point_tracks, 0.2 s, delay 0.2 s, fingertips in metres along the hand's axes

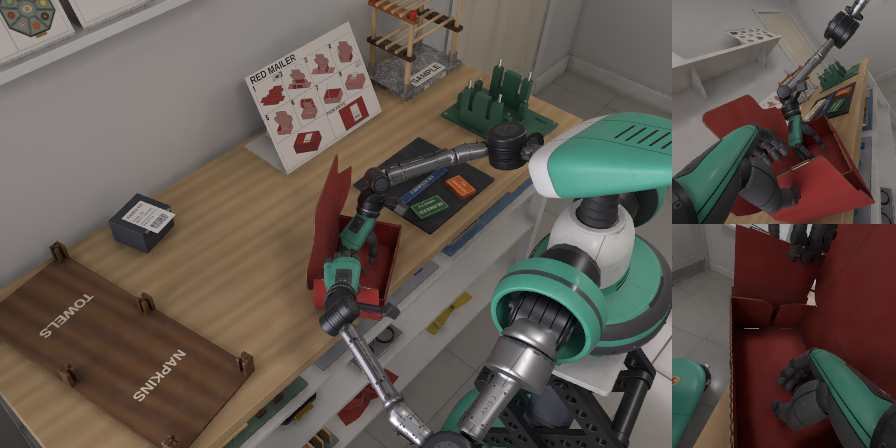R 76 102 1732, 24 74 63, -76 55 -35, 20, tips 15 30 124, 21 64 125, 4 64 125, -13 65 121, -27 67 110. L 33 126 1530, 3 25 97, -6 97 -25, 46, tips 15 -15 125, 21 -77 125, 4 -77 125, -13 -77 122, -28 -79 109. Base. Camera 1330, 0 -70 -71
0: (354.6, 228.6, 1.656)
1: (371.2, 259.1, 1.738)
2: (359.4, 268.0, 1.725)
3 thumb: (0.015, 0.030, 0.124)
4 index: (0.021, 0.064, 0.125)
5 middle: (0.004, 0.064, 0.125)
6 ring: (-0.013, 0.065, 0.121)
7 little: (-0.027, 0.067, 0.110)
10: (349.4, 269.4, 1.414)
11: (349.0, 294.3, 1.521)
12: (350.5, 264.9, 1.538)
13 thumb: (0.015, -0.015, 0.125)
14 index: (0.021, -0.077, 0.125)
15 middle: (0.004, -0.077, 0.125)
16 ring: (-0.013, -0.077, 0.122)
17 little: (-0.028, -0.079, 0.109)
base: (0.000, 0.000, 0.000)

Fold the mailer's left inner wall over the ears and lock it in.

0: (354.8, 232.7, 1.666)
1: (373.3, 262.2, 1.748)
2: (361.0, 272.1, 1.734)
5 middle: (0.004, 0.070, 0.127)
6 ring: (-0.013, 0.076, 0.125)
7 little: (-0.027, 0.067, 0.109)
10: (344.2, 290.8, 1.398)
11: (344.3, 313.2, 1.507)
12: (345.7, 284.7, 1.522)
13 thumb: (0.015, -0.019, 0.124)
15 middle: (0.004, -0.076, 0.125)
17 little: (-0.028, -0.078, 0.109)
